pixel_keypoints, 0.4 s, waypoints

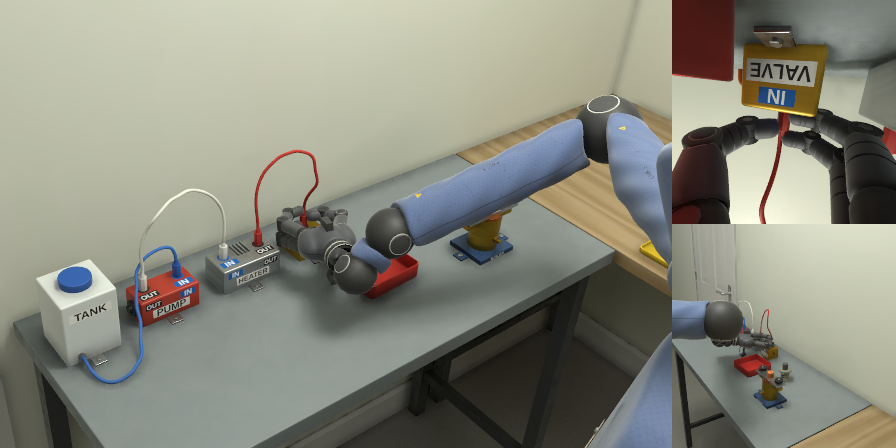R -68 -18 1779, -39 -40 83, -92 22 -33, 5, tips 0 -16 158, 15 15 160, -15 8 161. Base. Camera 1072, 6 -82 -56

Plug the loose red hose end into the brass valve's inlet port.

R488523502470485501461489502t500522485i500481489m500478486 B500500500
